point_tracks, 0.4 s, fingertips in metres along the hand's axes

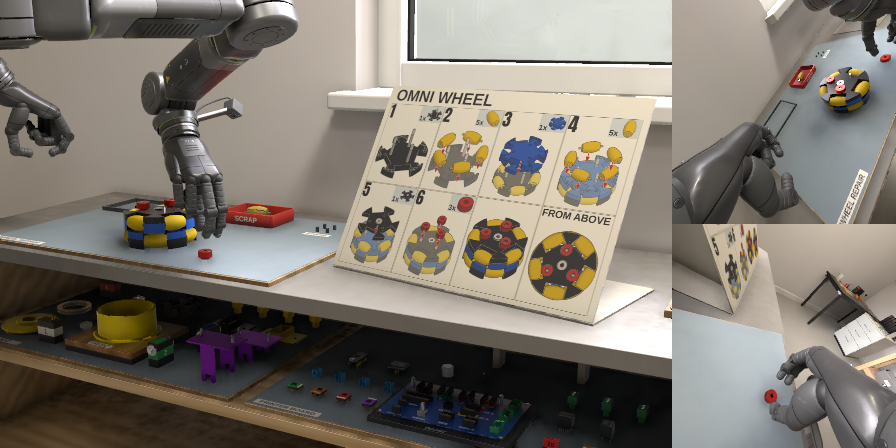R -200 3 1354, 1 98 22, 47 19 -86, 33, tips 15 23 125, 24 71 125, 6 71 125, -10 40 66, -22 40 59. L -513 -113 1530, 0 98 22, -85 12 -51, 14, tips 17 -27 106, 17 -67 108, 6 -44 74, -10 -40 66, -21 -39 60. Base. Camera 361, -1 -98 -22
0: (201.7, 147.3, 1.328)
1: (199.0, 221.6, 1.377)
2: (210.9, 228.3, 1.331)
3 thumb: (0.015, 0.023, 0.125)
4 index: (0.024, 0.071, 0.125)
5 middle: (0.006, 0.071, 0.125)
6 ring: (-0.010, 0.040, 0.066)
7 little: (-0.022, 0.040, 0.059)
10: (34.7, 88.4, 1.504)
11: (30.2, 158.9, 1.521)
12: (50.0, 157.3, 1.539)
13 thumb: (0.017, -0.027, 0.106)
14 index: (0.017, -0.067, 0.108)
15 middle: (0.006, -0.044, 0.074)
16 ring: (-0.010, -0.040, 0.066)
17 little: (-0.021, -0.039, 0.060)
base: (0.000, 0.000, 0.000)

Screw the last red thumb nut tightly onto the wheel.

0: (200.5, 167.7, 1.332)
1: (197.8, 241.1, 1.381)
2: (209.6, 248.3, 1.336)
3 thumb: (0.015, 0.023, 0.124)
5 middle: (0.006, 0.070, 0.125)
6 ring: (-0.010, 0.041, 0.065)
10: (34.7, 88.4, 1.504)
11: (30.2, 158.9, 1.521)
12: (49.9, 157.3, 1.539)
